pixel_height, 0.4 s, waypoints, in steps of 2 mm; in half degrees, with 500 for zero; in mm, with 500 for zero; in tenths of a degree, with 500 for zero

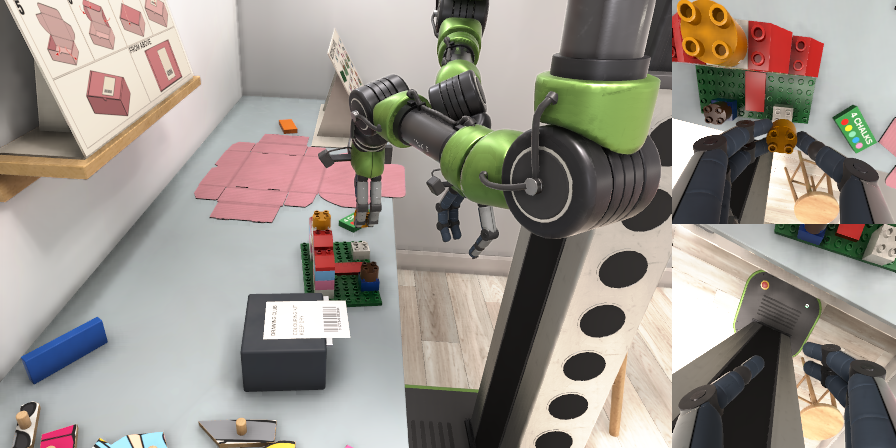R 232 440 713, 0 100 -1, -45 1 89, 42, tips 0 -30 145, 12 28 146, -12 28 147. L 65 437 789, 0 100 -1, -12 0 99, 22, tips 0 19 144, 12 -20 146, -12 -19 146. Base. Camera 1281, 2 50 86, 100 -3 0

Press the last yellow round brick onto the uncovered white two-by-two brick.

R462240421500500500499t500500500i500500500m500500500 L362219415500501499485t500481492i500518493m500516494 B500500500
